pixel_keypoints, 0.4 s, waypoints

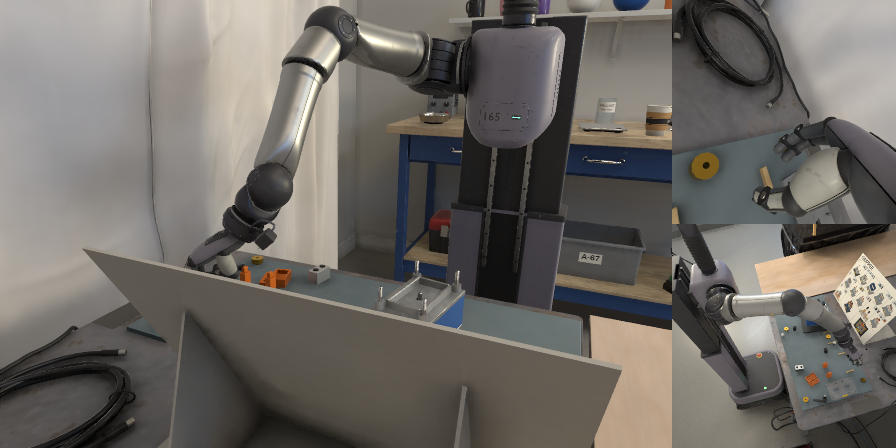R -194 117 760, 1 95 32, -100 3 -6, 38, tips 13 14 105, 19 65 106, 6 65 105, -8 34 56. Base. Camera 1146, 0 -95 -31

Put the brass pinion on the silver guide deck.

R315518541345617545304625529t500500500i500499500m500500500r500500500 B500500500
